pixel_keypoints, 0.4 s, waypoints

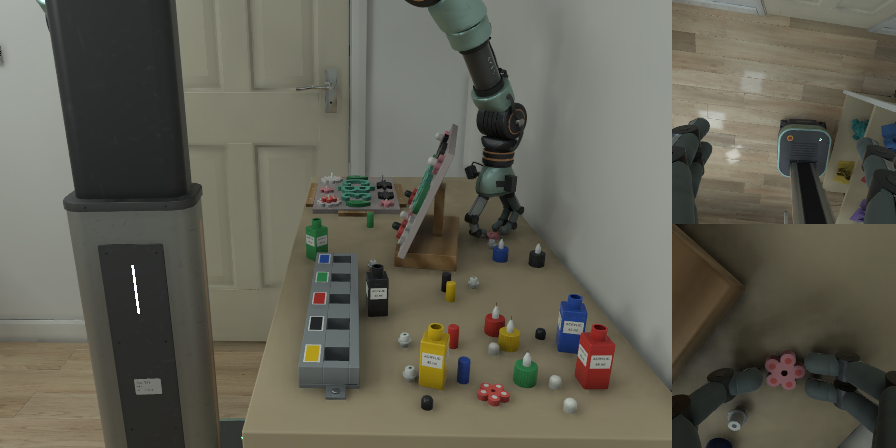R 315 23 1180, 1 94 33, 84 -18 51, 32, tips 0 -25 129, 12 24 130, -12 24 130. L -558 -409 1569, 0 94 33, 100 -2 4, 126, tips 0 75 145, 12 -74 147, -12 -74 147. Base. Camera 420, 0 -94 -33

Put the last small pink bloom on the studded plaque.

R658430499646519501661512498t500505500i500496500m500496500 L288203499321273499266273500 B500500500
